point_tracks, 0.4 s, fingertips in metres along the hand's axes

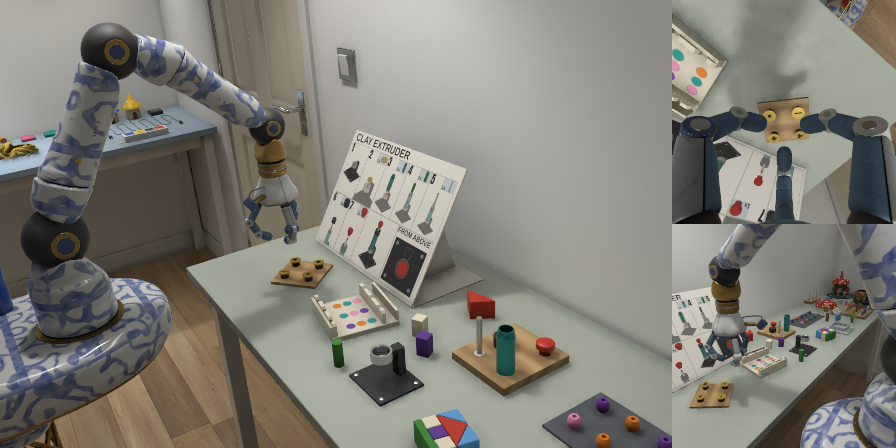R -117 32 1385, 9 92 39, -52 -29 80, 40, tips 0 -29 133, 24 14 132, -24 14 132. Base. Camera 1494, -9 -91 -40
0: (274.0, 185.8, 1.337)
1: (287.4, 242.2, 1.360)
2: (275.0, 233.5, 1.409)
3 thumb: (0.000, -0.029, 0.133)
4 index: (0.024, 0.014, 0.132)
5 middle: (-0.024, 0.014, 0.132)
base: (0.000, 0.000, 0.000)

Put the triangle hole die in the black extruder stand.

0: (280.0, 195.1, 1.401)
1: (292.7, 248.7, 1.424)
2: (281.1, 240.1, 1.472)
3 thumb: (0.000, -0.028, 0.133)
4 index: (0.024, 0.014, 0.133)
5 middle: (-0.024, 0.014, 0.133)
